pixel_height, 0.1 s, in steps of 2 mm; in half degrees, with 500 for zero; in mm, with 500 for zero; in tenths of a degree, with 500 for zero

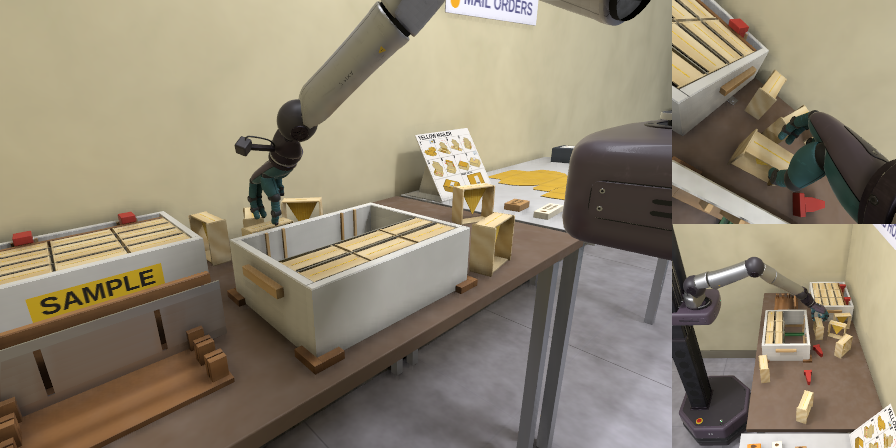R -164 236 813, -3 100 2, -65 -3 76, 47, tips 15 16 125, 24 78 126, 6 78 125, -10 40 66, -22 39 60. Base. Camera 1145, -1 31 95, 100 5 0

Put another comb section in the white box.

R267221447501500499499t500500500i500500500m500500500r500500500l500500501 B500500500
